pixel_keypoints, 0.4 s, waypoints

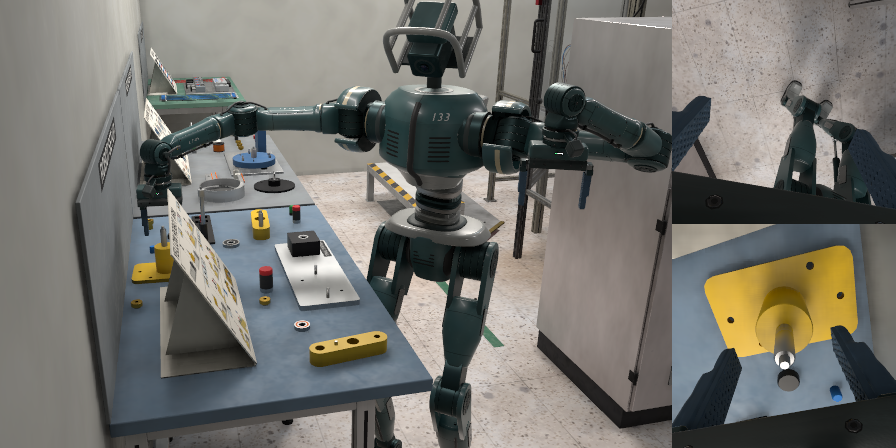R -454 15 1754, -1 94 35, -98 6 -18, 72. L 446 -48 1383, -1 94 35, -98 -7 17, 110. Base. Camera 1608, 0 -94 -35

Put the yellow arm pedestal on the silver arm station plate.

R325471511347533511311537511 B500500500
